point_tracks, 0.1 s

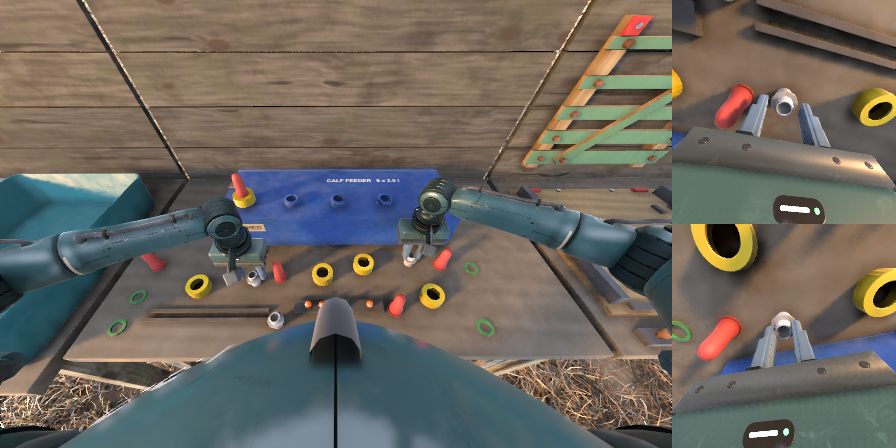R 208 83 614, -1 67 74, -100 0 -1, 23. L -215 128 573, -1 67 74, -100 0 -1, 44. Base. Head 0 48. Camera 553, 0 -67 -74
0: (423.9, 224.0, 0.525)
1: (418.4, 253.1, 0.615)
2: (402.9, 253.1, 0.614)
10: (236.0, 245.2, 0.484)
11: (238.6, 273.1, 0.573)
12: (263.6, 273.0, 0.574)
base: (0.000, 0.000, 0.000)
head: (-0.001, 0.835)

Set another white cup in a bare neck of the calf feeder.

0: (423.9, 224.0, 0.525)
1: (417.5, 253.1, 0.615)
2: (403.8, 253.1, 0.614)
10: (236.0, 245.2, 0.484)
11: (243.7, 273.1, 0.573)
12: (258.5, 273.0, 0.573)
head: (0.000, 0.833)
